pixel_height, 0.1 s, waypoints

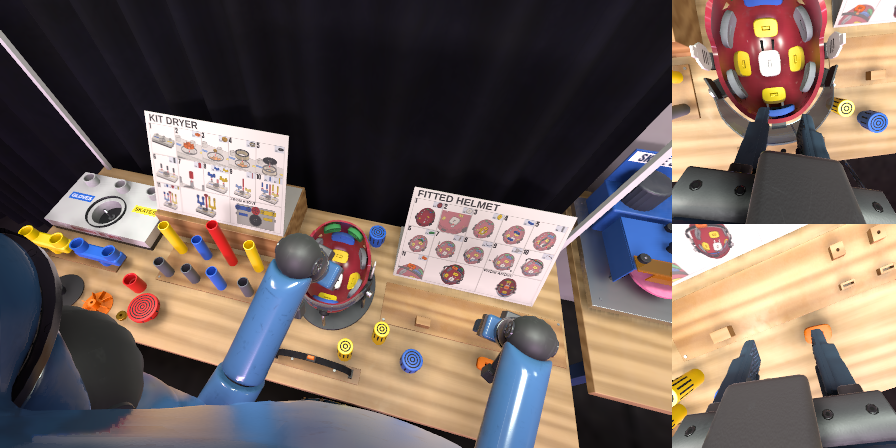R 364 789 217, 15 94 31, 90 0 -43, 56. L -24 688 318, 17 94 29, 86 0 -51, 32. Base. Head 14 56. Camera 970, 0 83 55, 100 0 0

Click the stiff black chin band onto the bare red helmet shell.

R491334184501500498500 L324276285501501500500 B453505501 E495501
